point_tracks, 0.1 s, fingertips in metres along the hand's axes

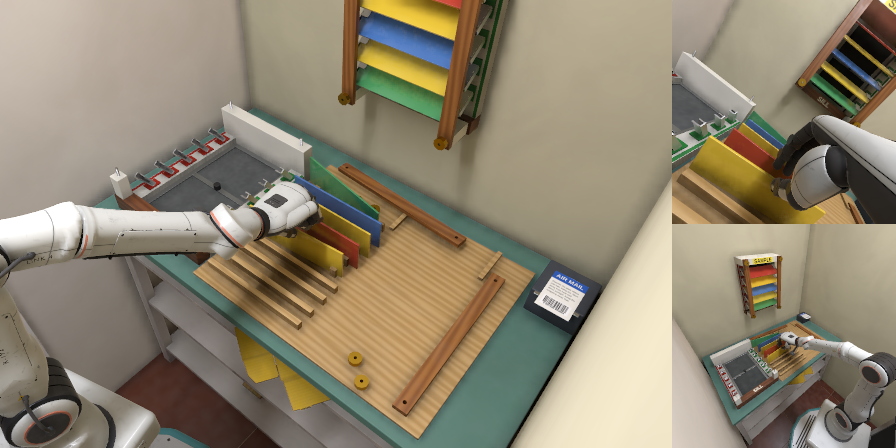R -92 2 1275, 22 41 89, 53 -81 24, 13, tips 22 49 177, 33 83 178, 9 84 178, -14 57 94, -31 56 85. Base. Camera 1034, 2 -70 -72
0: (278.8, 200.6, 1.169)
1: (291.0, 229.6, 1.271)
2: (298.8, 218.1, 1.279)
3 thumb: (0.022, 0.049, 0.177)
4 index: (0.033, 0.083, 0.178)
5 middle: (0.009, 0.084, 0.178)
6 ring: (-0.014, 0.057, 0.094)
7 little: (-0.031, 0.056, 0.085)
base: (0.000, 0.000, 0.000)

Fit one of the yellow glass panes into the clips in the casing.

0: (282.3, 202.6, 1.182)
1: (293.8, 231.3, 1.284)
2: (301.5, 220.2, 1.292)
4 index: (0.034, 0.082, 0.178)
7 little: (-0.030, 0.056, 0.084)
